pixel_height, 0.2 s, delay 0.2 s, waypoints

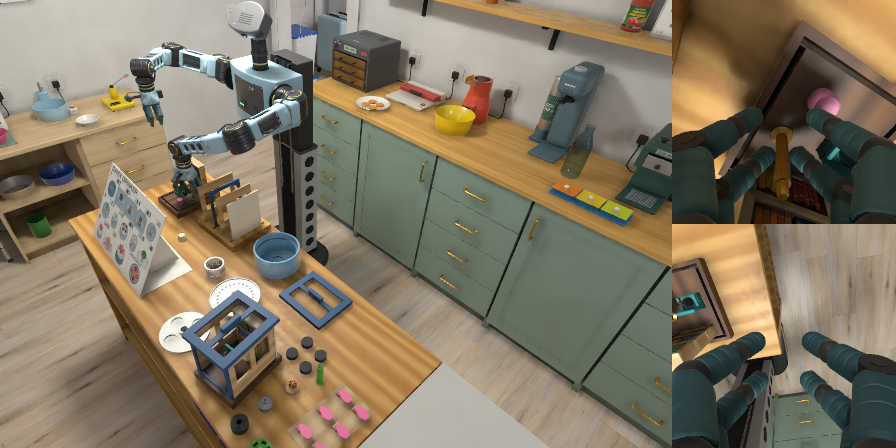R -732 817 1652, 0 100 1, -55 -1 83, 27, tips 19 -22 131, 19 22 131, -19 21 131, -19 -21 131. L -566 1028 1428, -2 100 0, -97 -2 24, 33, tips 19 25 131, 19 -24 131, -19 -15 132, -19 12 132. Base. Camera 1100, 2 63 77, 100 -4 0

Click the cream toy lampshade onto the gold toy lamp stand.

R154120283500500500501t500500500i500501500m500500500r500500500 L188190082501500500497t500499500i500501500m500491500r500511499 B500500500
